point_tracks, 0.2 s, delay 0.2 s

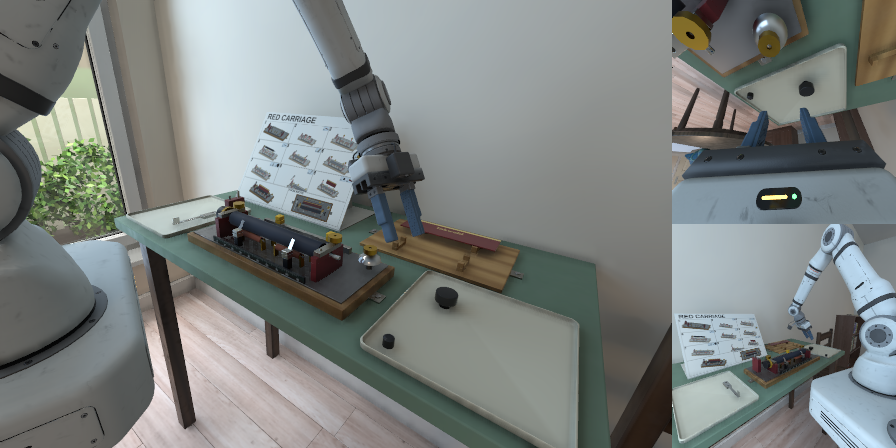R 106 11 483, 25 96 -14, 85 -15 50, 45. Base. Camera 307, 4 -93 -37
0: (381.6, 158.9, 0.500)
1: (386.7, 233.6, 0.466)
2: (417.8, 226.7, 0.499)
base: (0.000, 0.000, 0.000)

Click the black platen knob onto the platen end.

0: (406.3, 199.1, 0.494)
1: (439.3, 272.5, 0.453)
2: (455.7, 257.1, 0.501)
